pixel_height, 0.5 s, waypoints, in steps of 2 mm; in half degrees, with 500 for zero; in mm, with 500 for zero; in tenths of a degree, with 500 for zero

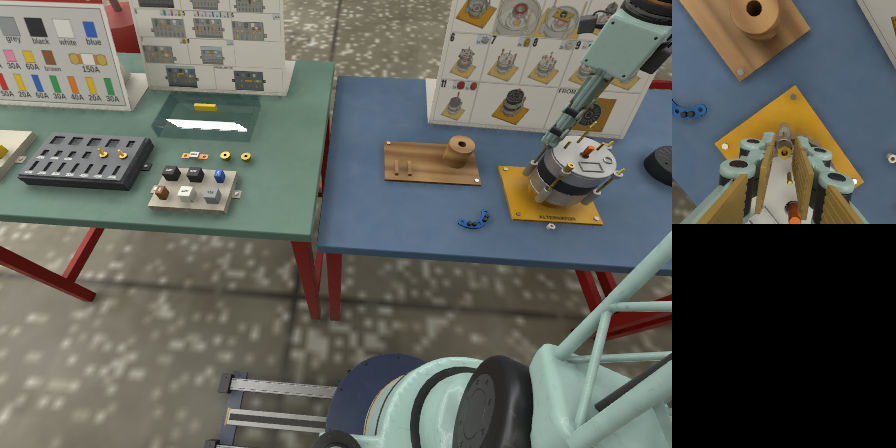R 497 466 532, 0 100 0, 75 0 67, 20. Base. Camera 1443, 0 85 53, 100 0 0

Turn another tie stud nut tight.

R557132488500405500500 B500500500
